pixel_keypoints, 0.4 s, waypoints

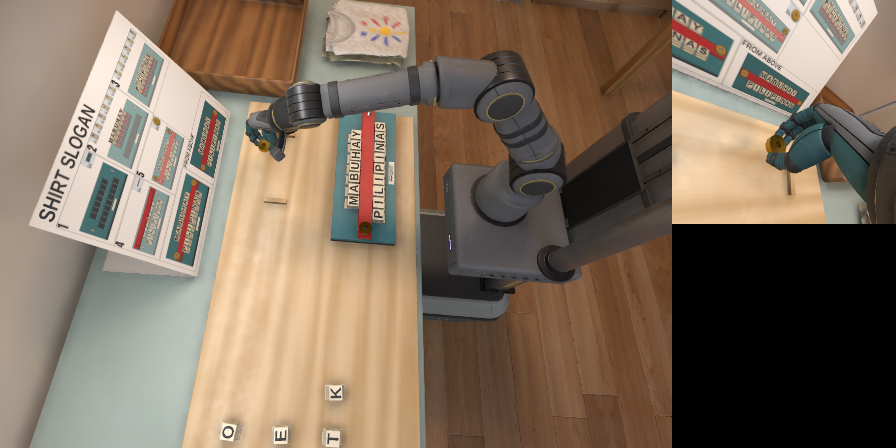R -157 -176 778, -7 38 92, -83 -54 16, 20, tips 13 23 104, 20 57 105, 5 55 105. Base. Camera 739, 7 -37 -93

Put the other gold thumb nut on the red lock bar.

R473288482479354487468347482t500507498i499496499m500497498 B500500500
